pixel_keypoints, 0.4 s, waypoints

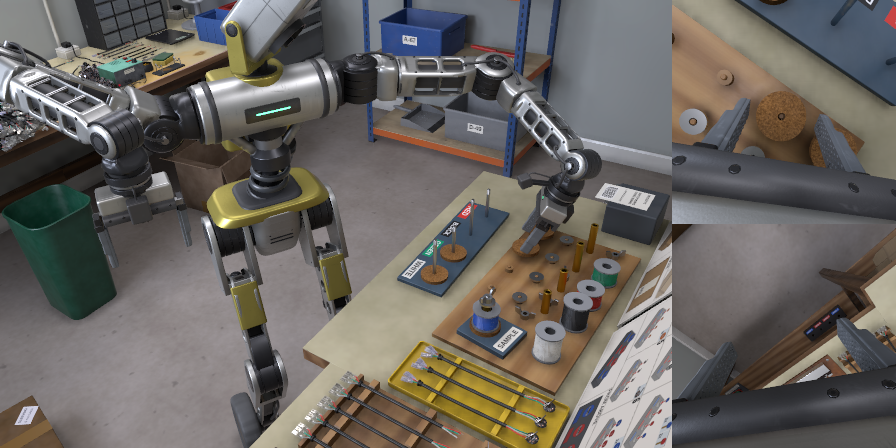R -307 40 1003, 7 82 56, 92 -28 29, 110. L 428 28 1352, -32 71 63, 29 -56 78, 72. Base. Camera 868, -7 -82 -56

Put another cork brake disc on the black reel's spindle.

R297442500 L717469507689510507687545507 B500500500
